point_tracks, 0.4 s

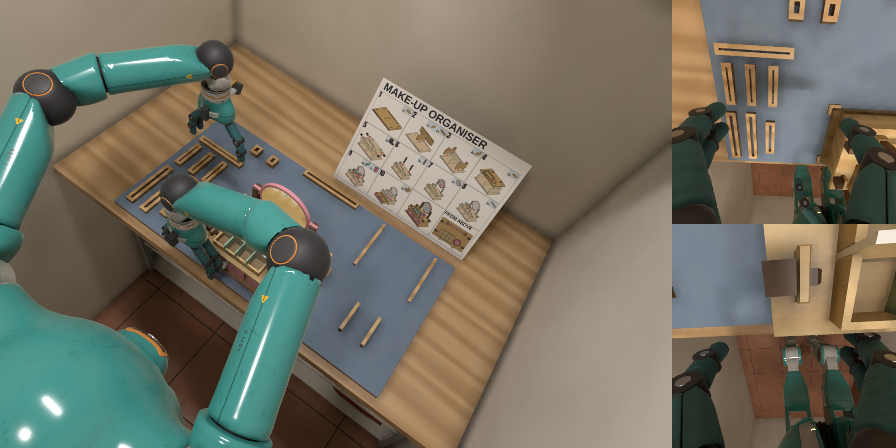R -324 66 1029, -18 52 83, 81 56 -17, 119, tips 0 -68 146, 12 68 146, -12 67 146. L -278 -195 1086, -18 52 83, 82 55 -17, 118, tips 0 68 145, 12 -67 147, -12 -67 147. Base. Camera 1020, 17 -52 -84
0: (185.5, 225.0, 0.929)
1: (166.9, 235.2, 1.041)
2: (214.0, 270.5, 1.018)
3: (0.000, -0.068, 0.146)
4: (0.012, 0.068, 0.146)
5: (-0.012, 0.067, 0.146)
10: (215.8, 102.5, 0.986)
11: (240.3, 155.7, 1.074)
12: (194.9, 125.1, 1.097)
13: (0.000, 0.068, 0.145)
14: (0.012, -0.067, 0.147)
15: (-0.012, -0.067, 0.147)
base: (0.000, 0.000, 0.000)

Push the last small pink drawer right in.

0: (182.5, 228.0, 0.923)
1: (162.8, 237.1, 1.036)
2: (212.8, 274.4, 1.011)
3: (0.000, -0.079, 0.143)
4: (0.012, 0.081, 0.142)
5: (-0.012, 0.079, 0.143)
10: (215.9, 102.5, 0.986)
11: (241.7, 156.5, 1.074)
12: (193.8, 124.2, 1.098)
13: (0.000, 0.075, 0.145)
14: (0.012, -0.074, 0.147)
15: (-0.012, -0.074, 0.147)
